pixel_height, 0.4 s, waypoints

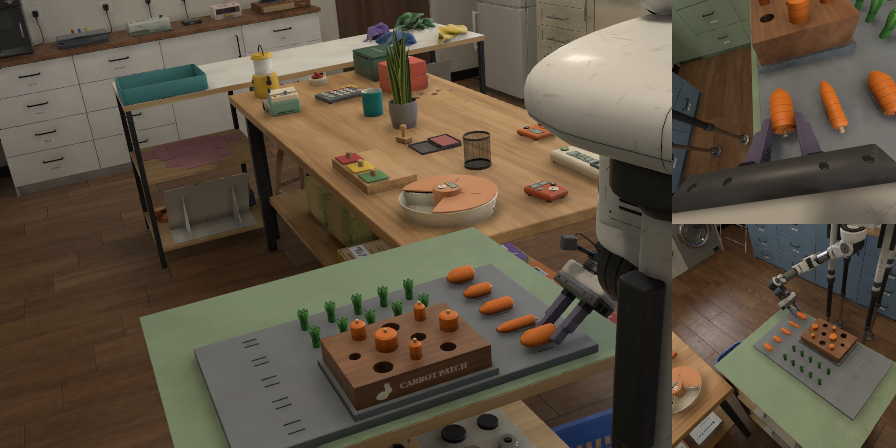R 282 740 1159, -72 65 -26, -34 0 94, 30. Base. Camera 784, -5 39 92, 99 12 0

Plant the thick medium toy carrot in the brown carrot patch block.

R540290126486511493494 B500500500
